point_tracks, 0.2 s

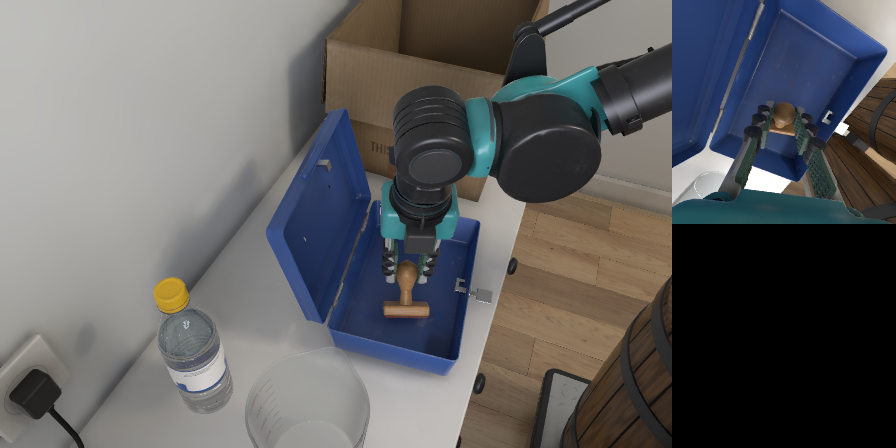R 96 61 723, 2 57 82, 100 2 -3, 29. Camera 1436, -1 -69 -72
0: (415.5, 217.3, 0.624)
1: (388.0, 267.9, 0.723)
2: (424.1, 268.6, 0.722)

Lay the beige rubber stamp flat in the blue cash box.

0: (412.6, 205.7, 0.647)
1: (397.8, 273.3, 0.727)
2: (412.5, 273.6, 0.727)
